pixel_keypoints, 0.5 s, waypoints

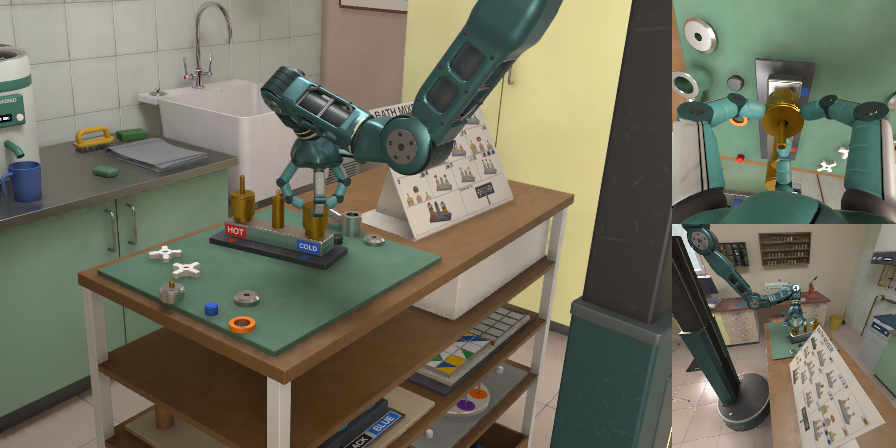R -39 -23 1376, -4 93 36, -79 19 -59, 42, tips 0 -31 137, 25 14 136, -25 14 136. Base. Camera 568, 4 -94 -35

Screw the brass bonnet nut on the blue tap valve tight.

R481387500480472509477490489t500498502i501501500m498501499 B500500500
